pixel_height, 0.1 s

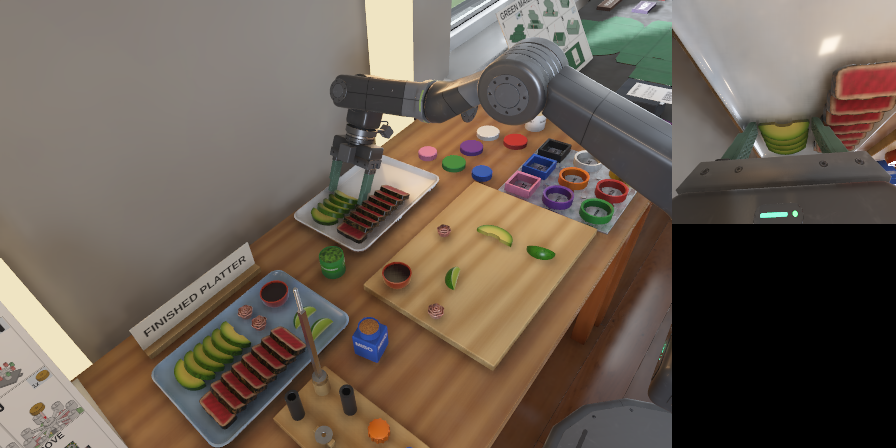R -55 670 849, -31 89 -35, 74 0 -67, 78. Base. Camera 693, -8 67 74, 99 12 0

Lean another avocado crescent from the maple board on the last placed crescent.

R347189028500500500507 B500500500
